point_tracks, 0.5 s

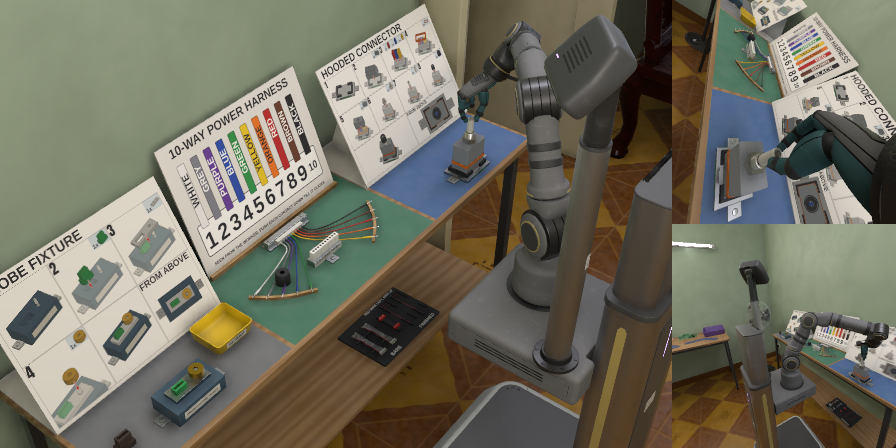R 313 -247 2200, 2 77 63, -99 9 -8, 4, tips 14 27 104, 13 50 105, 6 38 53. Base. Camera 1372, -2 -77 -64
0: (473.6, 71.7, 2.124)
1: (474.8, 116.5, 2.201)
2: (464.6, 117.3, 2.199)
3: (0.014, 0.027, 0.104)
4: (0.013, 0.050, 0.105)
5: (0.006, 0.038, 0.053)
base: (0.000, 0.000, 0.000)

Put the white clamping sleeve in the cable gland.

0: (473.4, 73.9, 2.128)
1: (473.7, 118.6, 2.205)
2: (465.3, 119.2, 2.203)
3: (0.015, 0.041, 0.100)
4: (0.015, 0.038, 0.101)
